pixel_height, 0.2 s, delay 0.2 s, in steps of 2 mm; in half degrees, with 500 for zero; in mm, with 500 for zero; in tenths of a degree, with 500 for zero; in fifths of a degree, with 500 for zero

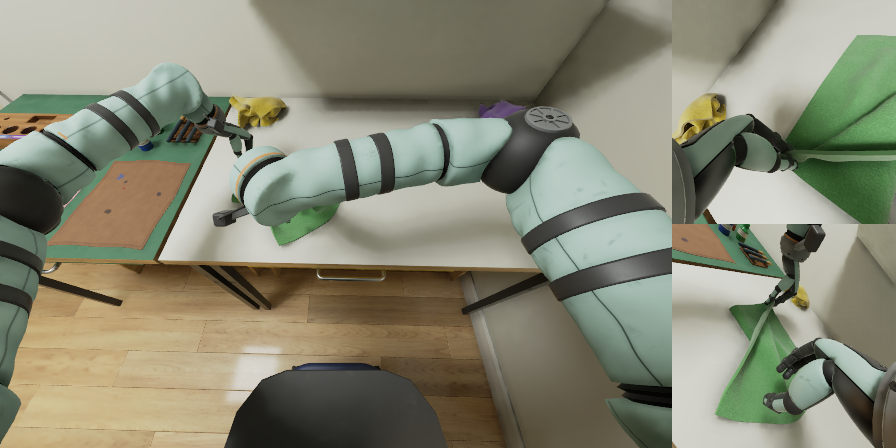R -101 374 271, -1 100 0, -14 0 99, 31, tips 13 18 104, 18 61 106, 4 61 105. L -232 409 442, 0 94 -34, -48 -30 -82, 0, tips 12 -34 106, 19 -43 106, 3 -42 106. Base. Head 0 41. Camera 1223, 0 85 53, 100 0 0

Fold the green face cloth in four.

R284227403500505500499t500500500i501500500m500500500 L246163407t504474489i497516493m501507496 B500500500 E500500
